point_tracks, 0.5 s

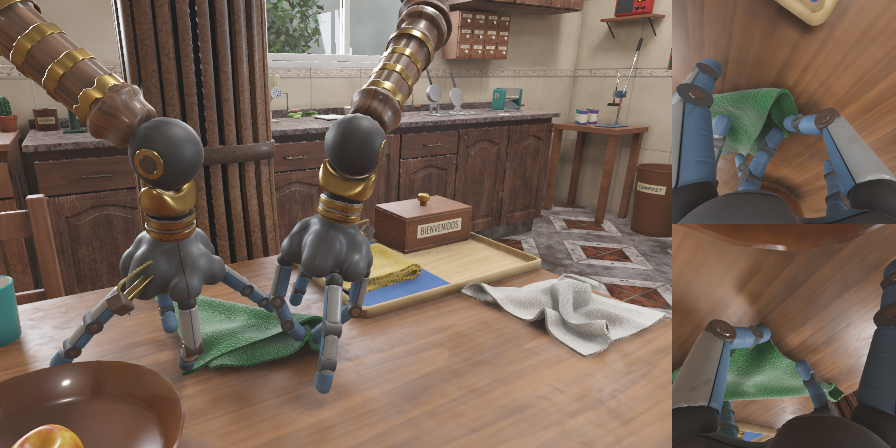R -227 166 667, -11 88 47, -52 -45 72, 61, tips 0 -40 179, 145 0 158, 0 40 179, -146 0 158. L -41 161 685, -24 94 24, 94 17 29, 6, tips 0 13 174, 116 0 177, 1 -12 174, -116 0 177. Base. Camera 389, 0 -95 -30
0: (172.8, 269.4, 0.612)
1: (185.1, 357.3, 0.638)
2: (169.5, 321.8, 0.697)
3: (0.000, -0.040, 0.179)
4: (0.145, 0.000, 0.158)
5: (0.000, 0.040, 0.179)
6: (-0.146, 0.000, 0.158)
10: (326.1, 256.9, 0.655)
11: (315.2, 332.8, 0.688)
12: (298.4, 331.1, 0.681)
13: (0.000, 0.013, 0.174)
14: (0.116, 0.000, 0.177)
15: (0.001, -0.012, 0.174)
16: (-0.116, 0.000, 0.177)
base: (0.000, 0.000, 0.000)

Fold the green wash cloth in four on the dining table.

0: (173.1, 269.9, 0.612)
1: (185.5, 358.1, 0.638)
2: (169.5, 321.6, 0.698)
3: (0.000, -0.042, 0.180)
4: (0.146, 0.000, 0.157)
6: (-0.145, 0.000, 0.157)
10: (334.4, 253.4, 0.656)
11: (321.3, 329.1, 0.689)
12: (308.4, 327.7, 0.683)
13: (0.000, 0.010, 0.172)
14: (0.116, 0.001, 0.177)
15: (0.000, -0.004, 0.170)
16: (-0.117, 0.000, 0.177)
